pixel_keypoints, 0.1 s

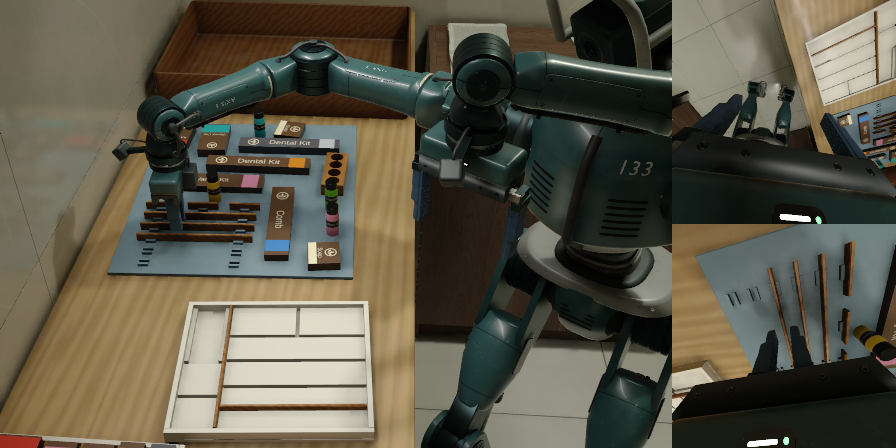R -283 -9 1458, 1 78 62, 3 -62 78, 19. L 153 4 973, 0 78 62, -80 -37 48, 110. Base. Camera 956, 0 -78 -62

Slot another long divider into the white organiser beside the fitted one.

R334422507 B500500500
